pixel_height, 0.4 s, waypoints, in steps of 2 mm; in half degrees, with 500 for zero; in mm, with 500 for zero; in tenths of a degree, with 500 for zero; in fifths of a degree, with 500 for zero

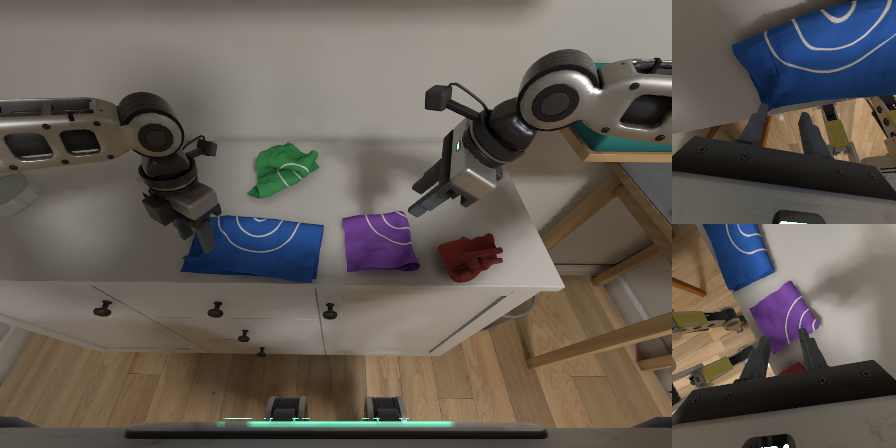R 134 335 293, -41 91 12, 28 0 96, 40. L -243 408 262, -10 98 -14, 87 1 -49, 44. Base. Head 0 54. Camera 1286, 0 81 58, 100 0 0

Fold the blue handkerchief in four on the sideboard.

R418196475501500501500 L216234439510473495500 E503497
